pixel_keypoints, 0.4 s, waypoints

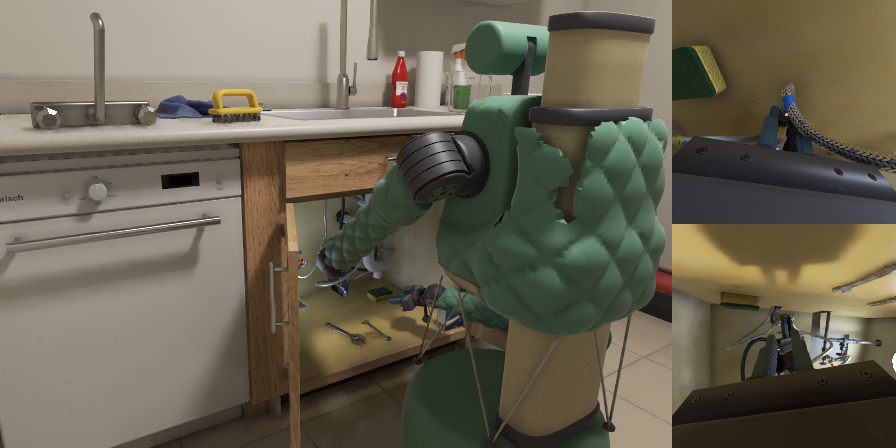R 227 293 1917, -63 17 76, -64 46 -62, 20. L 31 285 2121, 17 90 40, -98 21 -4, 15. Base. Camera 906, 1 -96 -28

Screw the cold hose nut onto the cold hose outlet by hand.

R580608500 L512561501504596499509598500 B500500500
